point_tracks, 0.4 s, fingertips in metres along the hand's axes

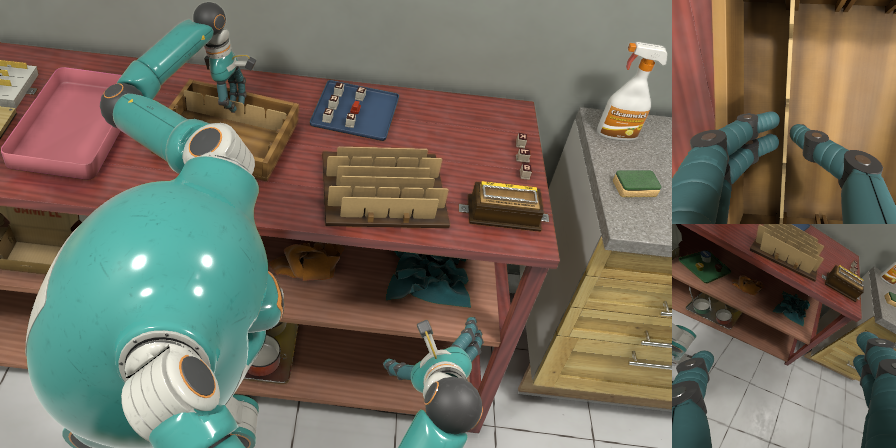R 154 198 1179, 1 -15 99, 91 -40 -7, 126, tips 0 -75 146, 12 74 147, -12 74 147. L -251 -298 1819, 14 70 70, -27 71 -65, 9, tips 0 14 145, 12 -12 146, -12 -12 146. Base. Camera 1998, 7 -69 -72
0: (441.1, 373.0, 1.061)
1: (389.5, 364.3, 1.185)
2: (473.7, 328.7, 1.174)
3 thumb: (0.000, -0.075, 0.146)
4 index: (0.012, 0.074, 0.147)
5 middle: (-0.012, 0.074, 0.147)
10: (221.3, 61.1, 1.735)
11: (231.4, 106.1, 1.810)
12: (235.6, 99.0, 1.829)
13 thumb: (0.000, 0.014, 0.145)
14 index: (0.012, -0.012, 0.146)
15 middle: (-0.012, -0.012, 0.146)
base: (0.000, 0.000, 0.000)

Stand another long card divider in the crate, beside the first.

10: (220.8, 51.2, 1.716)
11: (230.8, 97.5, 1.790)
12: (235.5, 89.7, 1.811)
13 thumb: (0.000, 0.015, 0.145)
14 index: (0.012, -0.014, 0.146)
15 middle: (-0.012, -0.014, 0.146)
